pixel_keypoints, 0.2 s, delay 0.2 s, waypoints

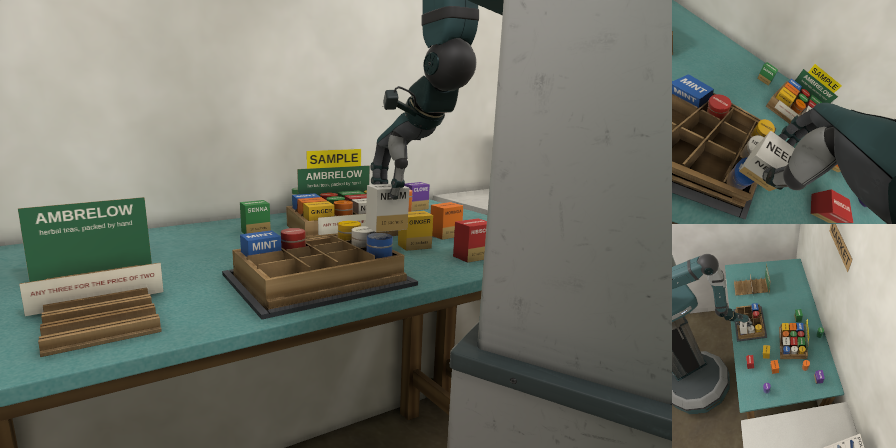R 90 -64 865, -13 97 20, -33 -23 91, 42, tips 15 17 124, 21 73 125, 4 75 125. Base. Camera 322, 0 -97 -25

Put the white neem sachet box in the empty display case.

R559343497554449505543442490t501508499i500494499m500498500 B469498581
